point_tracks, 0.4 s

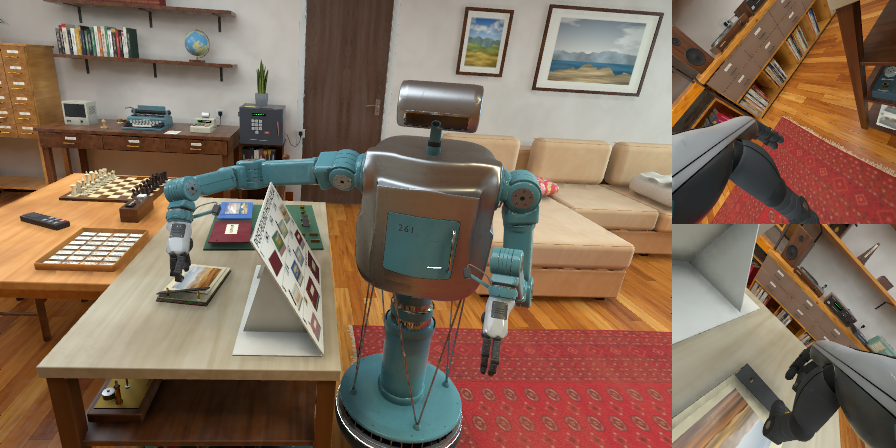R -383 134 1060, -6 93 35, 8 36 -93, 21, tips 16 22 106, 17 72 108, 6 43 74. L 361 307 1020, -2 86 50, 26 -48 84, 96, tips 15 12 123, 21 -106 124, 4 -106 125. Base. Camera 1388, 6 -93 -36
0: (179.0, 232.0, 1.017)
1: (184.6, 272.4, 1.079)
2: (180.4, 280.2, 1.041)
3: (0.016, 0.022, 0.106)
4: (0.017, 0.072, 0.108)
5: (0.006, 0.043, 0.074)
10: (494.9, 312.5, 0.960)
11: (483.8, 333.4, 1.068)
12: (485.3, 368.6, 0.972)
13: (0.015, 0.012, 0.123)
14: (0.021, -0.106, 0.124)
15: (0.004, -0.106, 0.125)
base: (0.000, 0.000, 0.000)

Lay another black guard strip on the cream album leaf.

0: (176.7, 236.0, 1.033)
1: (184.5, 278.7, 1.083)
2: (179.7, 285.0, 1.043)
4: (0.016, 0.072, 0.108)
5: (0.006, 0.043, 0.075)
